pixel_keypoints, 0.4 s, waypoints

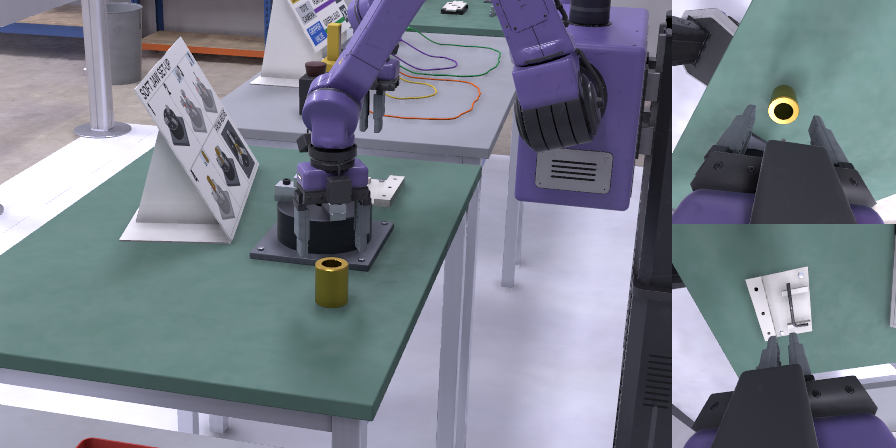R 66 -187 2086, -1 93 36, -97 -10 23, 17. L -6 30 1629, -1 93 36, -96 8 -25, 78. Base. Camera 708, 1 -93 -36

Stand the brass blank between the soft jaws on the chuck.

R535257500 L495442507 B500500500
